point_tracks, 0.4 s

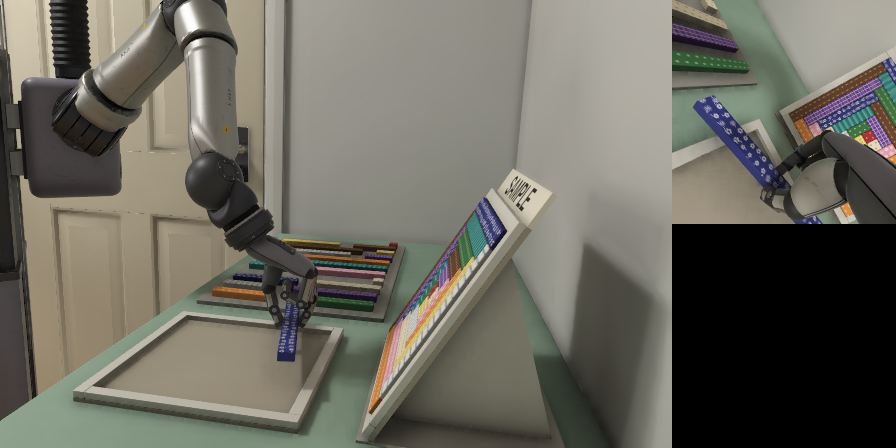R -60 123 686, -4 99 14, 100 4 4, 7, tips 13 26 104, 13 54 105, 5 38 53, -9 36 47. Base. Camera 302, 3 -98 -19
0: (292.0, 226.6, 0.670)
1: (278.9, 317.3, 0.685)
2: (299.8, 317.9, 0.686)
3: (0.013, 0.026, 0.104)
4: (0.013, 0.054, 0.105)
5: (0.005, 0.038, 0.053)
6: (-0.009, 0.036, 0.047)
base: (0.000, 0.000, 0.000)

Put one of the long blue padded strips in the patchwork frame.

0: (290.7, 239.9, 0.621)
1: (279.2, 337.0, 0.638)
2: (295.1, 338.9, 0.634)
3: (0.013, 0.034, 0.102)
4: (0.013, 0.046, 0.103)
